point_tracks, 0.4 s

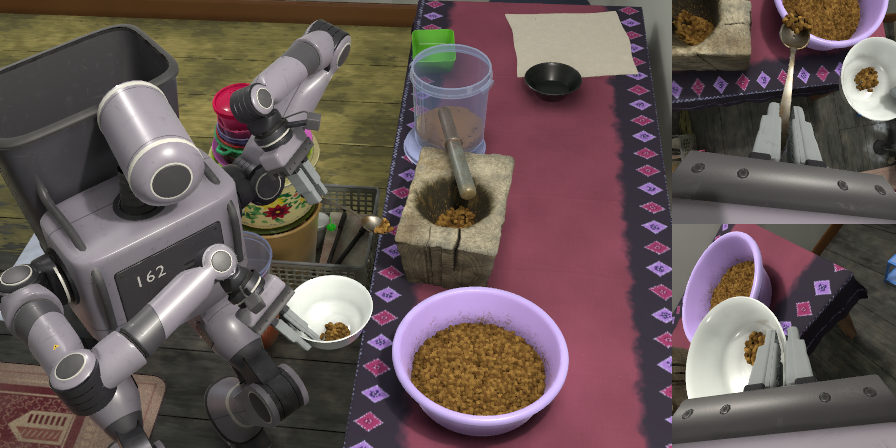R -51 200 1726, 73 64 23, -61 77 -18, 11. L -38 -56 1836, 53 75 38, -43 63 -64, 13. Camera 1492, -5 -73 -68
0: (253.7, 294.8, 1.698)
1: (311.1, 331.0, 1.728)
2: (300.2, 344.9, 1.723)
10: (278.3, 141.6, 1.790)
11: (310.4, 198.1, 1.826)
12: (318.4, 187.1, 1.847)

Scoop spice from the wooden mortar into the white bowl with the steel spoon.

0: (253.4, 294.5, 1.698)
1: (309.1, 332.8, 1.727)
2: (301.9, 342.1, 1.723)
10: (287.6, 149.3, 1.783)
11: (326.4, 195.9, 1.837)
12: (327.4, 188.8, 1.852)
